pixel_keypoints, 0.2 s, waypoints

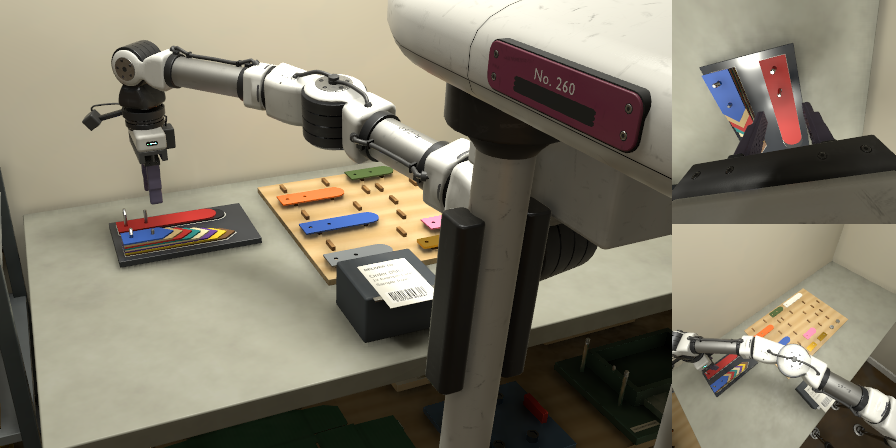R -320 -59 1301, -1 89 46, -38 -43 82, 50. Base. Camera 620, 1 -89 -45

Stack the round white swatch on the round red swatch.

R338340516348448514340426514 B500500500
